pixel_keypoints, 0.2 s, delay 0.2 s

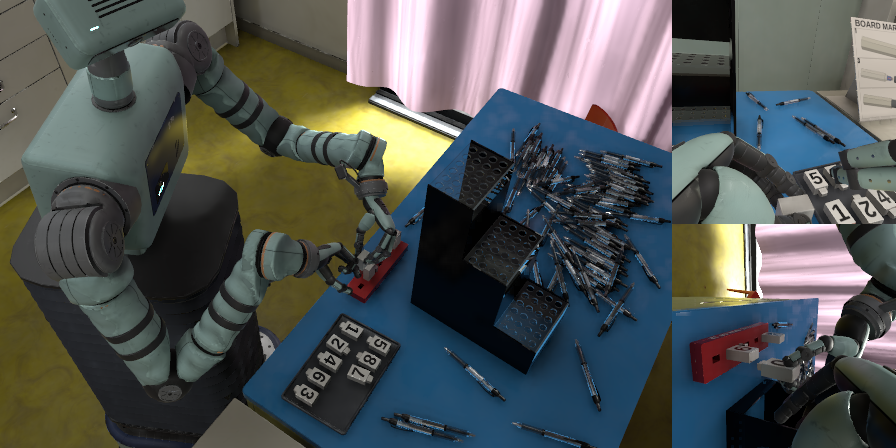R 29 105 1169, 62 68 38, 40 -70 59, 14, tips 13 20 104, 12 58 105, 6 36 62. L 54 61 1219, -45 89 10, -83 -46 33, 9, tips 13 -28 104, 19 -49 105, 3 -50 105. Base. Camera 1081, -1 -65 -76

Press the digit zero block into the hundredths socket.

R510567435520646466528620470t500499500i500500500m500500500 L553471510522551509531558510t502484494i498511496m500505498 B500500500
